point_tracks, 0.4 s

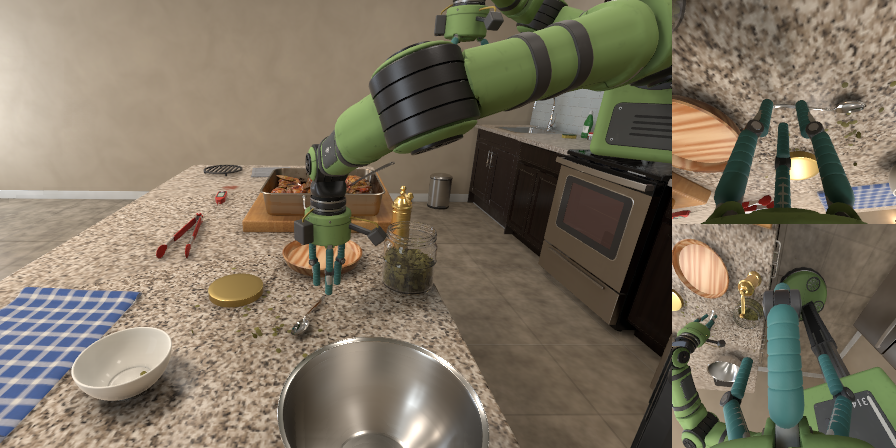R 267 -302 791, -1 93 36, 70 -25 67, 102. L -16 110 698, -1 93 36, 12 36 -92, 32. Camera 403, 1 -93 -36
0: (465.5, 21.7, 0.748)
1: (443.8, 83.9, 0.750)
2: (470.1, 84.3, 0.832)
10: (327.1, 222.2, 0.654)
11: (328.0, 287.7, 0.674)
12: (325.3, 274.0, 0.721)

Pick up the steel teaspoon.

0: (465.5, 21.7, 0.748)
1: (443.8, 84.0, 0.750)
2: (470.2, 84.4, 0.832)
10: (327.0, 222.1, 0.654)
11: (328.9, 287.5, 0.674)
12: (324.4, 273.9, 0.721)
